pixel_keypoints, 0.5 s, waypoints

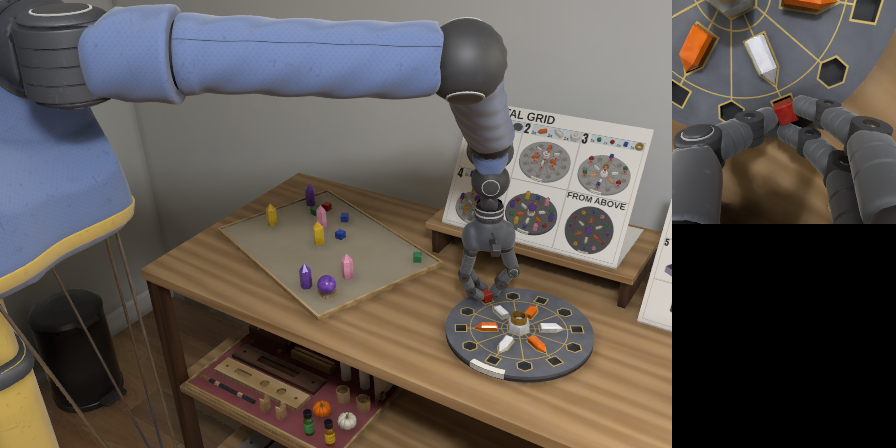R 332 141 1630, 7 87 48, -100 4 7, 6, tips 0 -18 176, 15 17 178, -15 4 177. Base. Camera 981, -7 -87 -48

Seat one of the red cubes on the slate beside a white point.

R650528502652597502644597502t500506498i500492497m500499500 B500500500
